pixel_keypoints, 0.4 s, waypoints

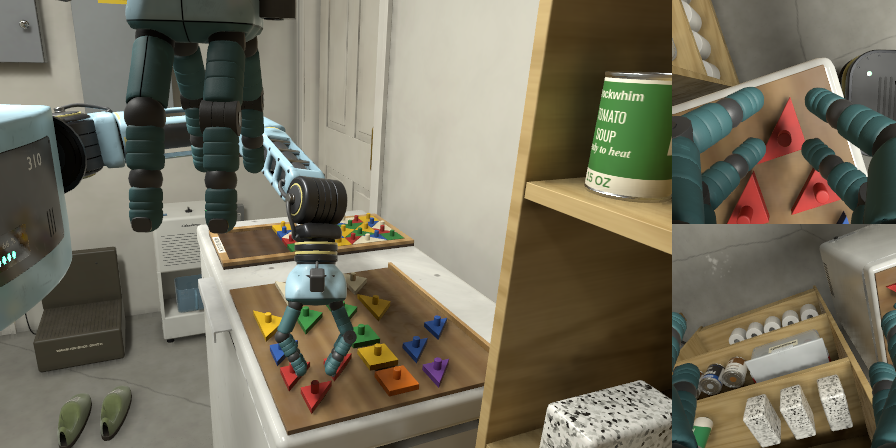R -78 -30 313, -3 95 33, -3 -33 94, 112, tips 19 -66 131, 19 66 131, -19 66 131, -19 -66 131. L -27 188 678, 0 99 -10, -100 0 -5, 23, tips 19 20 131, 19 -20 131, -19 -20 132, -19 20 131. Base. Camera 473, 2 -95 -32

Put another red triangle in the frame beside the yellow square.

R363122500347472500393395500 L480603515463734516494734515i500500500m500500500r500500500 B500500500
